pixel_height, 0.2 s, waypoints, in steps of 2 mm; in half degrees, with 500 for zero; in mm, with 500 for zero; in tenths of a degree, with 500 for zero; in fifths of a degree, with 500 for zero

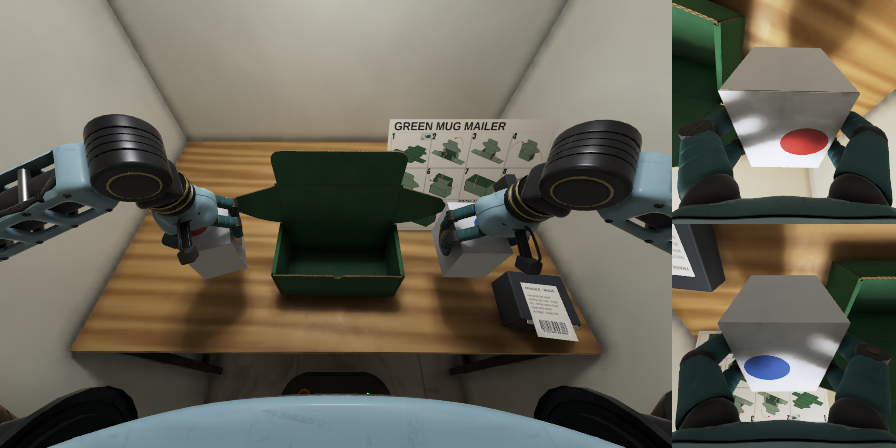R 254 381 248, 0 97 26, -100 0 1, 78, tips 18 -47 131, 19 47 131, -19 47 131, -19 -47 131. L -234 384 260, -8 96 25, -95 0 -31, 78, tips 19 50 132, 19 -44 131, -19 -45 131, -19 49 131. Base. Head 0 54. Camera 1385, 0 81 58, 100 0 0

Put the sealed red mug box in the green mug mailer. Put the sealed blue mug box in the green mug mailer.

R473234502500500500485t500508500i500487500m500486500r500514500 L247225501500514499485t500493501i500514500m500513500r500485501 B500500500 E501500
